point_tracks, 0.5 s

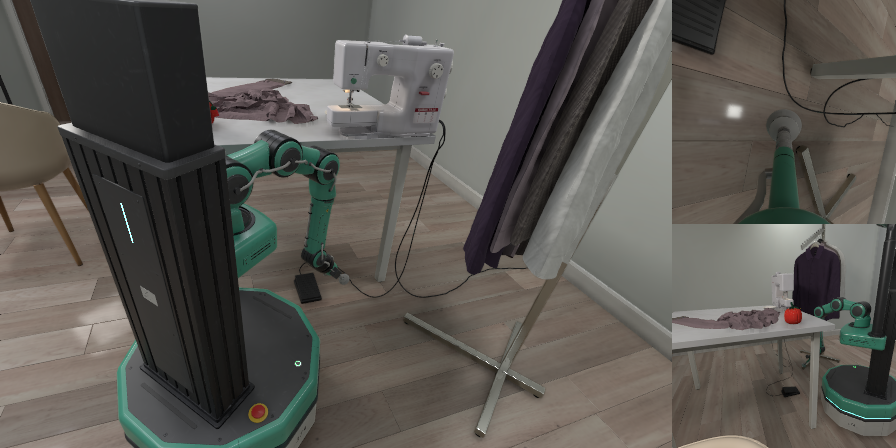R 32 218 1365, 38 42 82, 64 -76 9, 40. Camera 1119, 7 -84 -54
0: (331.1, 268.7, 1.266)
1: (338.2, 284.2, 1.362)
2: (347.9, 272.4, 1.368)

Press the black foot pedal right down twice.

0: (330.4, 276.1, 1.285)
1: (337.5, 290.8, 1.381)
2: (347.1, 279.1, 1.387)
